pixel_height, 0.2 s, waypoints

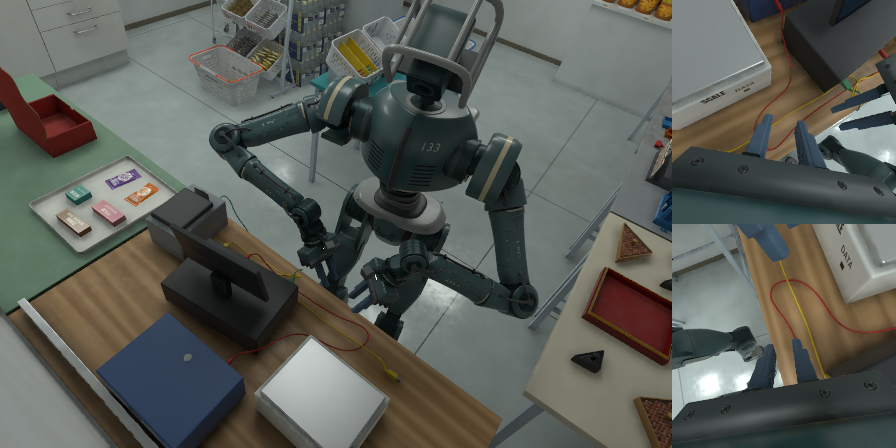R 80 965 676, 37 85 -37, -70 -1 -71, 24. L 142 916 577, -53 85 -9, -18 -1 98, 32. Base. Camera 1080, 7 74 67, 99 -10 0

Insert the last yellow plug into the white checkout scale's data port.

R328278115500500500500 L354301165500500500500 B504511500
